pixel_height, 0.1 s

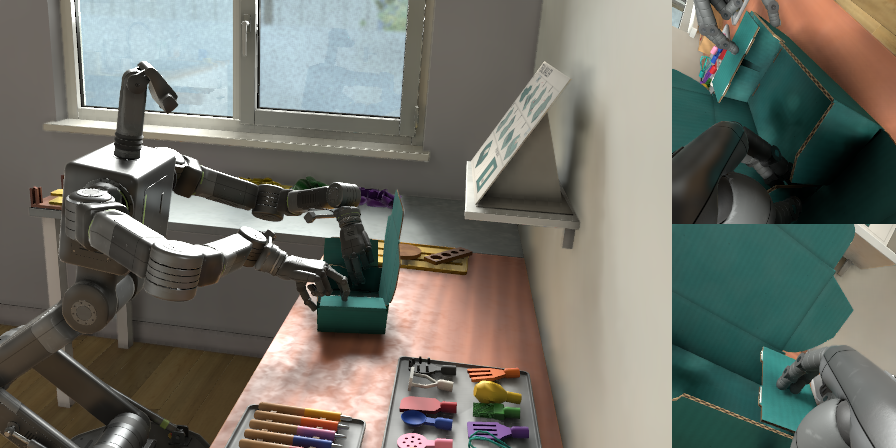R 9 661 1495, 46 89 3, 88 -46 -16, 62, tips 16 10 124, 23 84 126, 7 89 124, -10 41 64, -22 40 58. L 90 691 1713, 33 94 2, 2 -3 100, 4, tips 15 -37 124, 24 -56 126, 6 -56 125, -10 -43 56, -22 -42 51. Base. Camera 731, 1 30 95, 100 -4 0

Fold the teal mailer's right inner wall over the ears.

R327303062501500502498t499501500i500500500m499497501r500500501l500500500 L359267069500500500526t500515501i500482500m500486500r500502505l500502505 B500500500
